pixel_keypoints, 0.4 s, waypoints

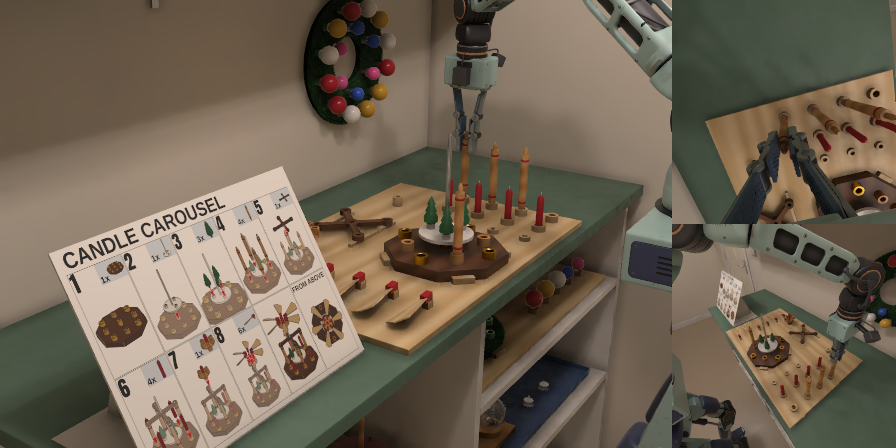R 278 -175 1905, -1 94 35, 81 21 -55, 14. Base. Camera 649, 0 -94 -35

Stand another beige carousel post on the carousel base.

R634268474625353472635355476 B500500500
